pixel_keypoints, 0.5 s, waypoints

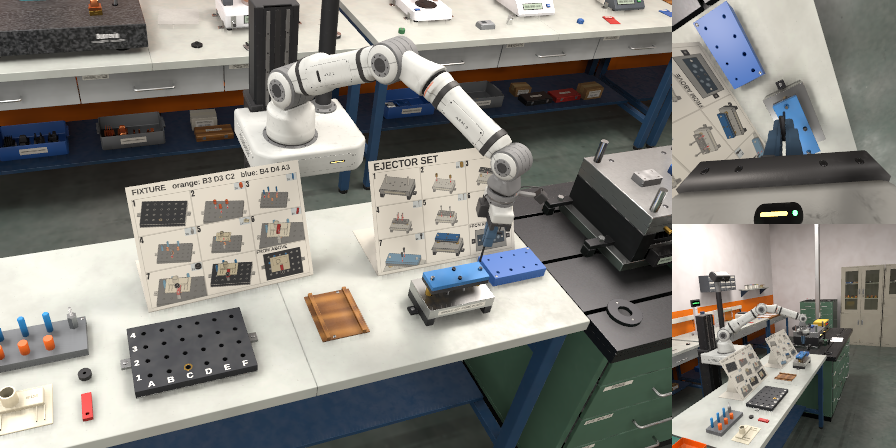R 363 38 1520, -8 77 63, -1 63 -78, 4. Base. Camera 1150, 8 -77 -63

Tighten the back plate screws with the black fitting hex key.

R687451544671505539677510545 B500500500
